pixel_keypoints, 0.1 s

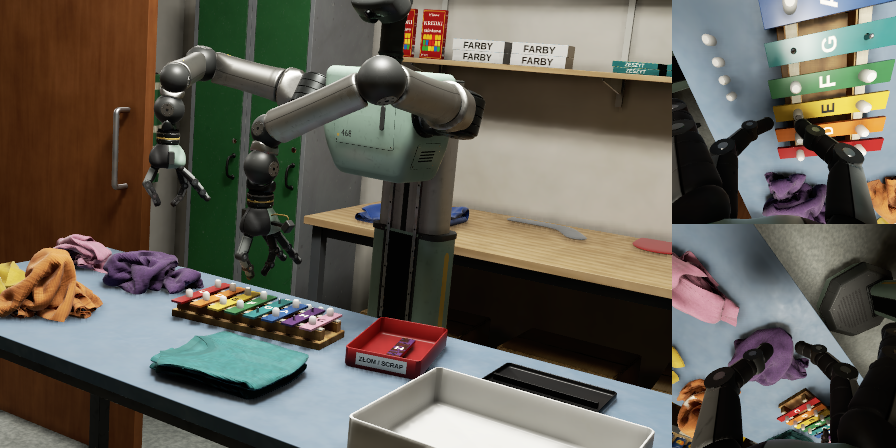R -438 -62 2202, -8 98 19, 93 0 38, 24, tips 0 -22 145, 23 102 129, 0 20 147, -23 102 129. L -174 103 1907, -5 97 23, -68 13 -72, 24, tips 0 22 145, 23 -102 129, 0 -20 146, -23 -99 132. Base. Camera 1380, 8 -98 -19

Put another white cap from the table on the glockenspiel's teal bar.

R332394500320463500340463501t500499500i500500500m500501501r500500500 L444488518436567520450563516t500500500i500500500m500500500r500496496 B500500500
